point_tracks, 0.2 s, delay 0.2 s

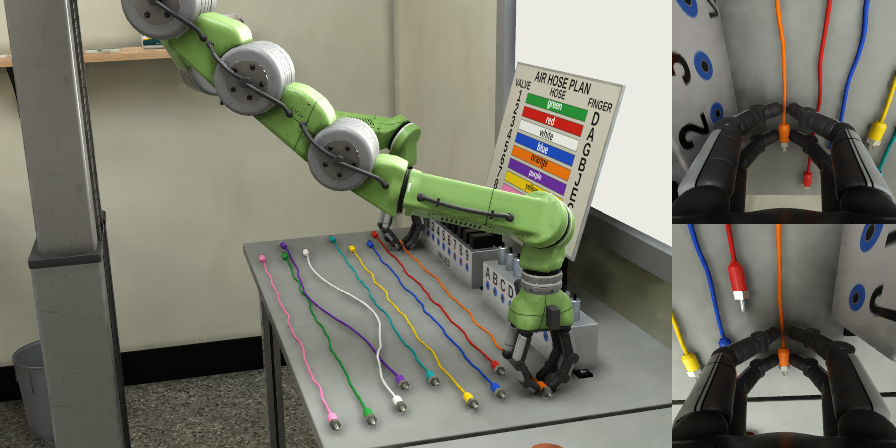R 312 238 1341, 4 96 28, 98 -10 17, 7, tips 18 -11 146, 18 11 146, -18 13 146, -18 -14 146. L 154 43 2033, 4 96 28, -98 9 -18, 4, tips 18 11 146, 18 -10 146, -18 -12 146, -18 13 146. Base. Camera 1429, -4 -96 -28
0: (539.9, 305.2, 1.308)
1: (530.1, 379.1, 1.339)
2: (546.3, 376.9, 1.343)
3: (0.018, -0.011, 0.146)
4: (0.018, 0.011, 0.146)
5: (-0.018, 0.013, 0.146)
6: (-0.018, -0.014, 0.146)
10: (400.2, 191.7, 1.999)
11: (395.9, 242.0, 2.031)
12: (405.9, 241.0, 2.036)
13: (0.018, 0.011, 0.146)
14: (0.018, -0.010, 0.146)
15: (-0.018, -0.012, 0.146)
16: (-0.018, 0.013, 0.146)
base: (0.000, 0.000, 0.000)

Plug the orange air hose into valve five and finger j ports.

0: (538.8, 308.8, 1.310)
1: (530.6, 382.1, 1.342)
2: (542.8, 380.5, 1.345)
3: (0.018, 0.008, 0.135)
4: (0.018, -0.018, 0.129)
5: (-0.018, -0.018, 0.129)
6: (-0.018, 0.017, 0.129)
10: (400.1, 194.1, 2.000)
11: (396.7, 244.3, 2.033)
12: (404.9, 243.5, 2.036)
13: (0.018, -0.009, 0.135)
14: (0.018, 0.019, 0.130)
15: (-0.018, 0.020, 0.129)
16: (-0.018, -0.019, 0.129)
